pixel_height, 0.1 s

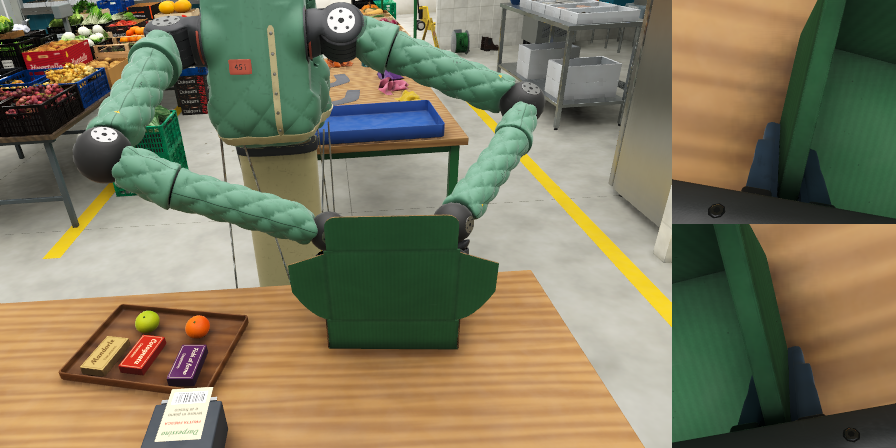R -51 760 938, -2 97 -23, -100 0 8, 9. L 218 748 920, -2 96 -30, -100 0 7, 9. Base. Camera 778, -3 48 88, 100 6 0

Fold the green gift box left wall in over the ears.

R333320007498499499491 L451312031500499500495
